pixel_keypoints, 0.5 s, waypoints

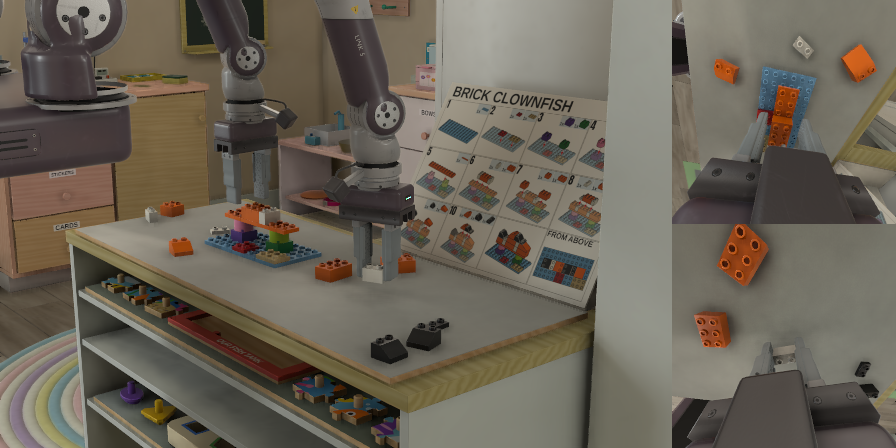R 58 63 1444, 2 97 26, 87 11 -48, 31. L -145 -51 1682, 1 97 25, 74 -18 65, 46. Base. Camera 472, -1 -97 -25

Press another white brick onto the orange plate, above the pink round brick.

R481358559475477549489477566 L363308565380405564352413563 B500500500
